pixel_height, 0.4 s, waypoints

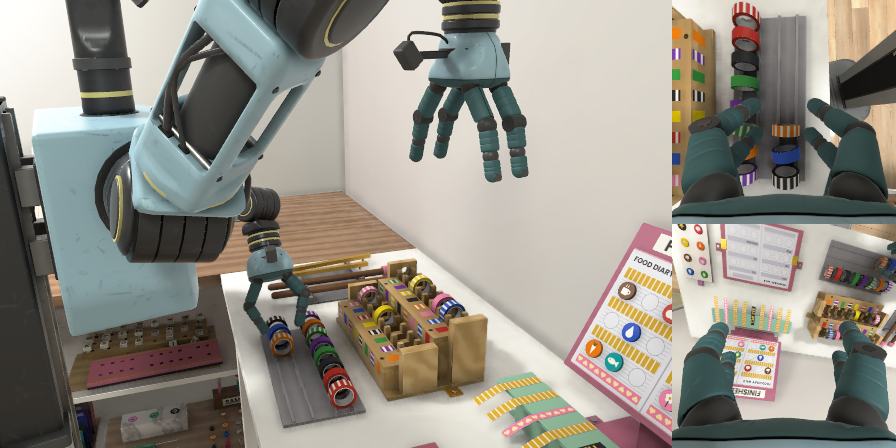R 142 116 604, 0 100 0, -47 0 88, 112, tips 19 -66 131, 19 66 131, -19 66 131, -19 -66 131. L -110 452 858, 20 86 -46, -96 9 -26, 47, tips 19 32 131, 19 -32 131, -19 -32 131, -19 32 131. Base. Camera 532, -1 30 95, 100 3 0

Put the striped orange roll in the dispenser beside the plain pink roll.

R463156416500500500500 L281338046499501500491t500495500i500505500m500505500r500495500
